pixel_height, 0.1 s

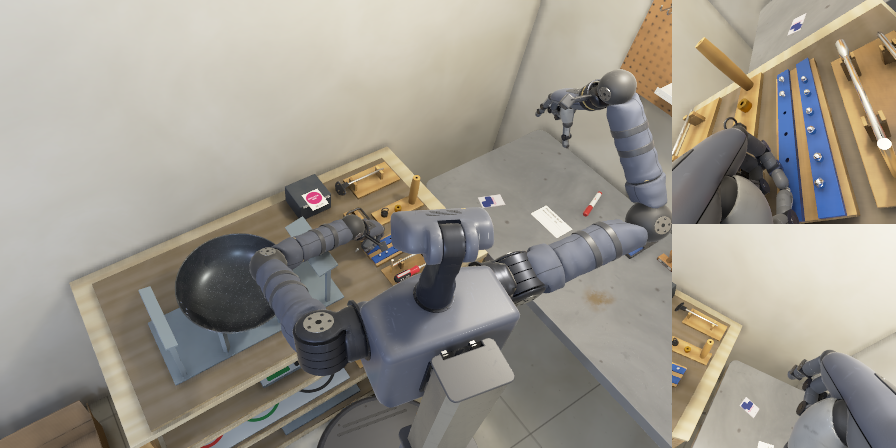R 550 917 1038, 0 100 0, -35 0 94, 72, tips 15 -12 123, 15 106 124, 6 44 74, -10 40 66, -21 39 59. L 145 1448 1054, -1 100 0, -62 0 -78, 0, tips 17 -37 106, 19 -54 108, 6 -44 69, -10 -40 61, -21 -40 55. Base. Camera 1478, 1 78 62, 100 -2 0

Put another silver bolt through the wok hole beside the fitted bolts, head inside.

R551126561500500500499t500500500i500500500m500500500r500500500l500500500 L371246030t500497499i500502499m500500500r499499499l500500500 B500500500
